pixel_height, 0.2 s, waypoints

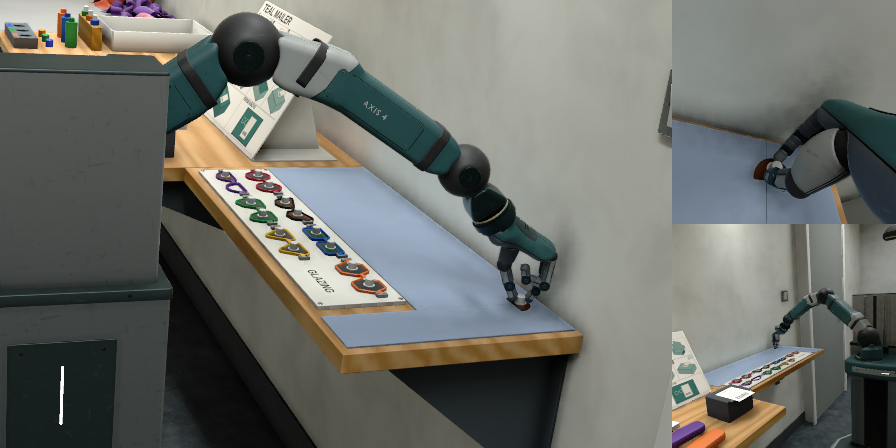R 356 633 1583, 5 98 17, 100 -4 -7, 2, tips 15 33 124, 16 57 125, 6 44 68. Base. Camera 653, 4 33 94, 99 -11 0

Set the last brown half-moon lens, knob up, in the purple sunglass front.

R522285032500500500498t501506498i501495498m500500498 B500500500
